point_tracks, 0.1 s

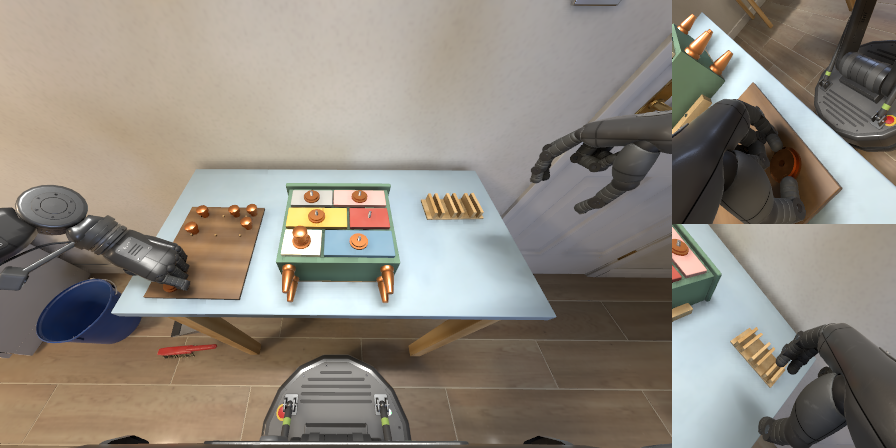R 344 -54 340, 0 61 80, -33 -75 57, 55, tips 15 12 125, 24 81 125, 6 82 125, -10 40 66, -22 39 59. L -348 130 484, 0 60 80, -96 -21 16, 17, tips 17 -24 107, 17 -68 108, 6 -44 69, -10 -41 61, -21 -40 55. Base. Head 0 46. Camera 469, 0 -60 -80
0: (649.7, 107.4, 0.245)
1: (585.3, 205.0, 0.319)
2: (540.6, 172.4, 0.362)
3: (0.015, 0.012, 0.125)
4: (0.024, 0.081, 0.125)
5: (0.006, 0.082, 0.125)
6: (-0.010, 0.040, 0.066)
7: (-0.022, 0.039, 0.059)
10: (134.0, 256.6, 0.388)
11: (166.9, 281.2, 0.487)
12: (181.3, 285.5, 0.481)
13: (0.017, -0.024, 0.107)
14: (0.017, -0.068, 0.108)
15: (0.006, -0.044, 0.069)
16: (-0.010, -0.041, 0.061)
17: (-0.021, -0.040, 0.055)
base: (0.000, 0.000, 0.000)
head: (0.001, 0.800)

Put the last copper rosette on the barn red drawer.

0: (649.6, 107.2, 0.245)
1: (585.3, 204.9, 0.319)
2: (540.4, 172.3, 0.362)
3: (0.015, 0.011, 0.125)
7: (-0.021, 0.039, 0.059)
10: (134.2, 256.8, 0.389)
11: (169.9, 282.2, 0.486)
12: (178.4, 284.8, 0.483)
13: (0.017, -0.031, 0.104)
14: (0.018, -0.059, 0.104)
15: (0.006, -0.044, 0.067)
16: (-0.010, -0.041, 0.060)
17: (-0.021, -0.040, 0.054)
